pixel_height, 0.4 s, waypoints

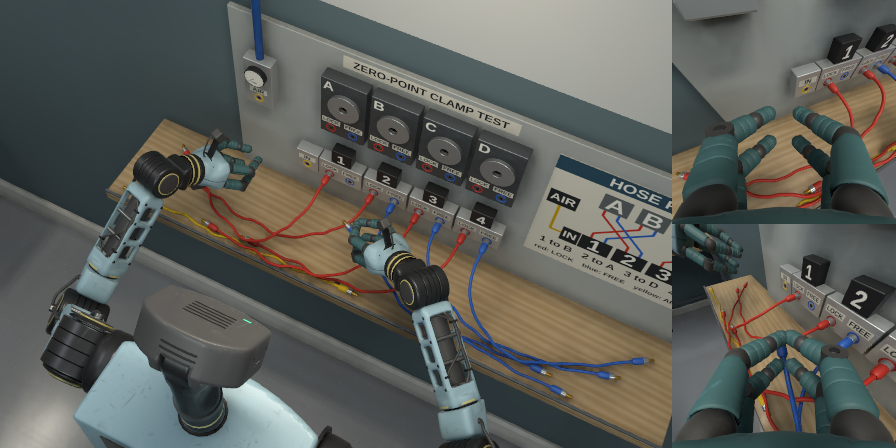R 78 1398 851, -45 46 77, 86 0 50, 0, tips 19 -2 130, 19 7 132, -19 9 133, -19 -7 132. L -146 1385 1005, 67 53 52, 62 0 -79, 17, tips 19 17 131, 19 -16 131, -19 -16 131, -19 17 131. Base. Camera 1559, 2 85 53, 100 -2 0

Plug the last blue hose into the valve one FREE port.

R335200170498522499500t500530477i500454458m500452455r500546457 L246161174500500500499r500500500 B500500500
